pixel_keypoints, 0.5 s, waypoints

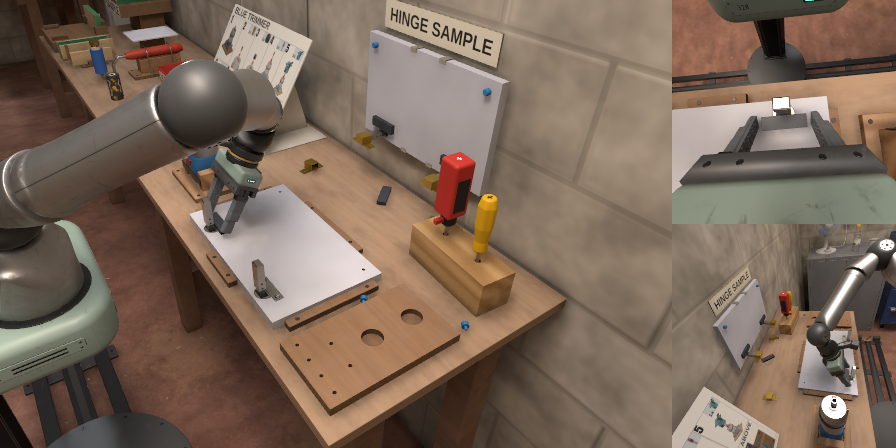R -231 -16 1016, -42 85 30, -55 -51 66, 75. Camera 624, 1 -81 -58

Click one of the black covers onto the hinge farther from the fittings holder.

R378402463392501496373466497
